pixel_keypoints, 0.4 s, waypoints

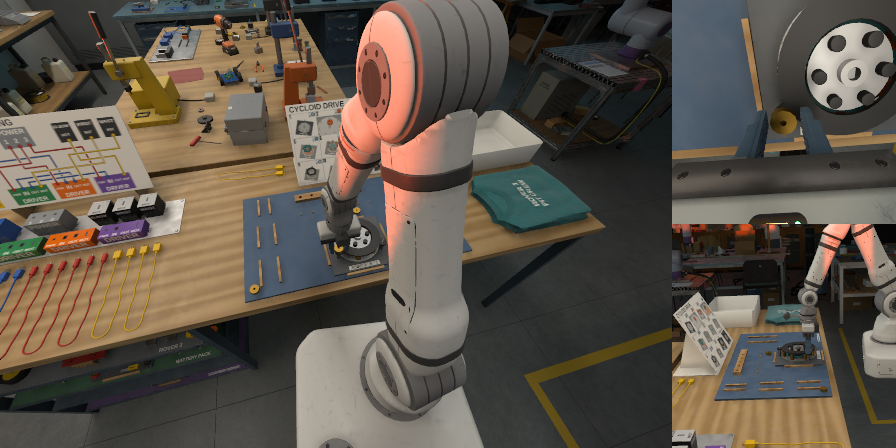R 9 73 749, 1 60 80, 97 -20 14, 35. Base. Head -6 52. Camera 708, 0 -62 -79

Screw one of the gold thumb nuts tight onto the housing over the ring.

R503499499498543488505525511 B500500500
